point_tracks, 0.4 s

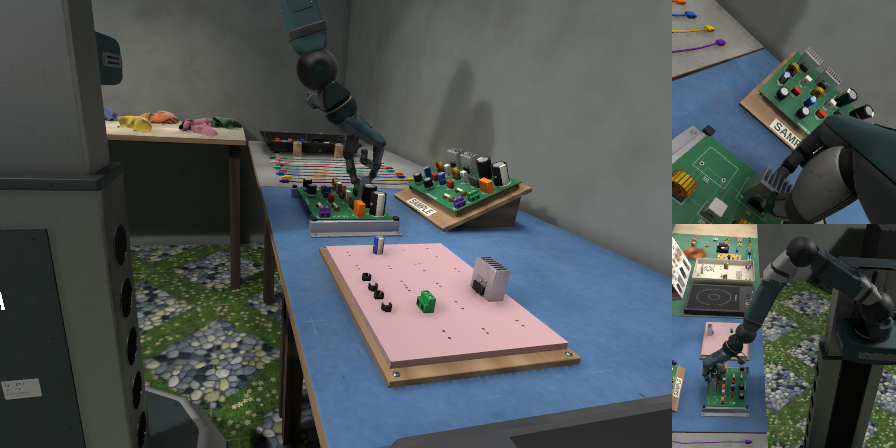R 56 -98 825, -8 94 34, 97 0 23, 7, tips 15 31 124, 16 62 125, 6 44 63. Base. Camera 1044, 8 -94 -33
0: (367.1, 119.4, 0.784)
1: (355.0, 176.9, 0.822)
2: (367.0, 177.2, 0.828)
3: (0.015, 0.031, 0.124)
4: (0.016, 0.062, 0.125)
5: (0.006, 0.044, 0.063)
base: (0.000, 0.000, 0.000)

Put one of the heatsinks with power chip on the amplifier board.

0: (366.6, 120.5, 0.785)
1: (356.1, 177.9, 0.823)
2: (365.0, 178.1, 0.828)
3: (0.016, 0.043, 0.121)
4: (0.017, 0.052, 0.122)
